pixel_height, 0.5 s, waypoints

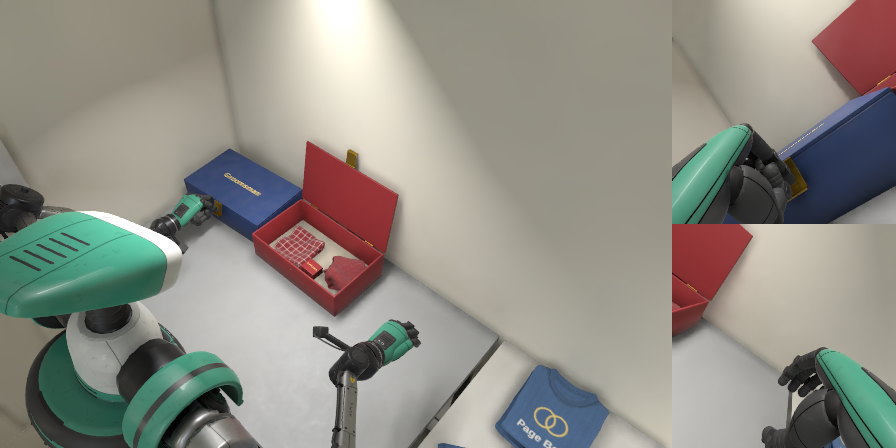R 115 1034 601, 23 94 25, 65 -34 69, 51, tips 15 14 125, 21 79 126, 4 79 125, -12 79 121, -28 81 110. L -384 1125 1129, 48 65 59, -41 76 -51, 0, tips 21 -44 80, 17 -48 125, 6 -43 74, -10 -40 66, -22 -39 60. Base. Camera 1205, -1 73 69, 100 1 0

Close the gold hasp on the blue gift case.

R391346172500500500499t500500499i500500500r500500500l500500500 L215208077500500500500t500500500i500501500m500500500r500500500l500500500 B500500500
